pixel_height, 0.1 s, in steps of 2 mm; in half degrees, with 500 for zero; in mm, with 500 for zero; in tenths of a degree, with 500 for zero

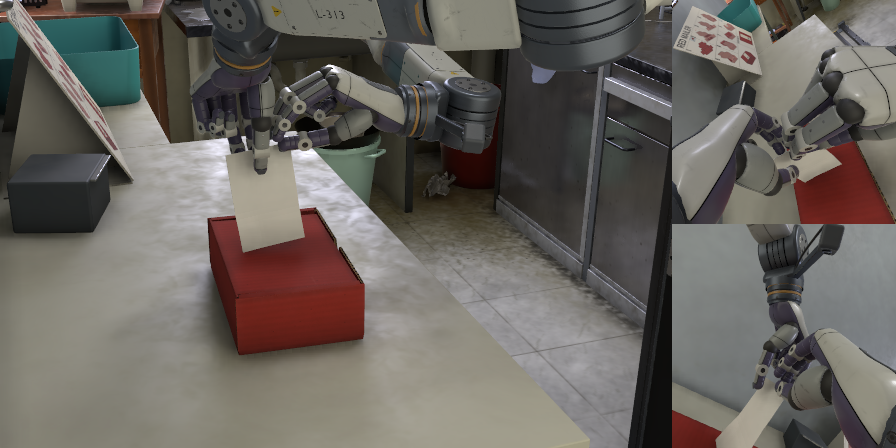R -57 338 1035, -84 50 -22, -49 -86 -12, 0, tips 12 42 123, 21 58 125, 6 56 126, -10 43 56, -21 42 51. L -93 357 1029, 9 100 -1, 42 -5 -91, 20, tips 15 -29 124, 23 -64 125, 6 -64 125, -10 -40 66, -22 -39 59. Base. Camera 1311, 0 39 92, 100 0 0

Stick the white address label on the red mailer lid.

R285138486t500500500i500500500m500500500r500499500l500500500 L253155477500500500498t501496500i499503500m499504500r500500500l501500499 B500500500
